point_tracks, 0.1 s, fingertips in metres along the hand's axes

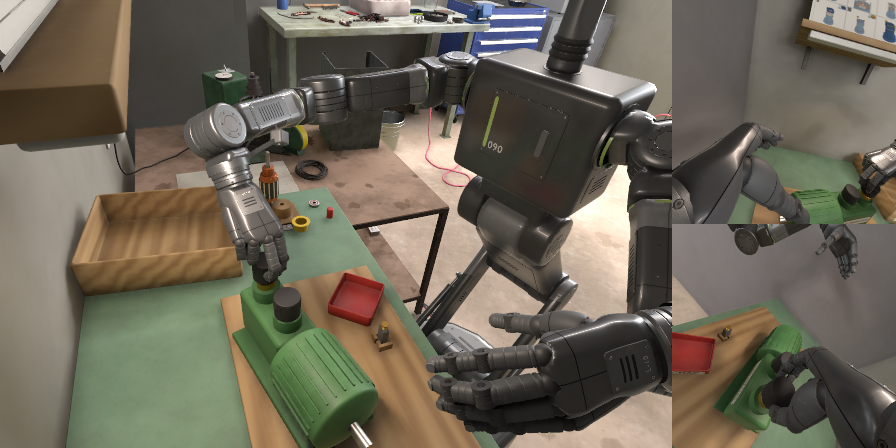R -118 63 681, -5 79 61, 60 51 -61, 36, tips 15 21 124, 24 72 126, 6 72 125, -10 43 56, -22 41 51. L 132 115 392, -67 13 73, 70 -22 68, 96, tips 15 12 123, 21 -106 124, 4 -106 125, -13 -107 122, -28 -104 102. Base. Camera 670, 6 -80 -60
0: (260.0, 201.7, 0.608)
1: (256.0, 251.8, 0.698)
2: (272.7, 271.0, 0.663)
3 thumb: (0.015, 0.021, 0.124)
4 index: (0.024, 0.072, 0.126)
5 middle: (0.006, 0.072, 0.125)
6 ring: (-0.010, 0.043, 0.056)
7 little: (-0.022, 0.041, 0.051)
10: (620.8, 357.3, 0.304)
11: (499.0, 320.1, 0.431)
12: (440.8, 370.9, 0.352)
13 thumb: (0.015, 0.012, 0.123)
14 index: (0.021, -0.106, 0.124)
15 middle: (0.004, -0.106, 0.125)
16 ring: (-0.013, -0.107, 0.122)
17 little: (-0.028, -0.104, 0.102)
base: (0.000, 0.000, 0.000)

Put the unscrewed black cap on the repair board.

0: (259.2, 186.3, 0.592)
1: (257.4, 242.0, 0.677)
2: (269.8, 255.9, 0.652)
3 thumb: (0.016, 0.039, 0.120)
4 index: (0.022, 0.061, 0.124)
5 middle: (0.006, 0.064, 0.123)
7 little: (-0.021, 0.041, 0.052)
10: (621.2, 357.0, 0.304)
11: (499.2, 320.0, 0.431)
12: (441.1, 370.7, 0.352)
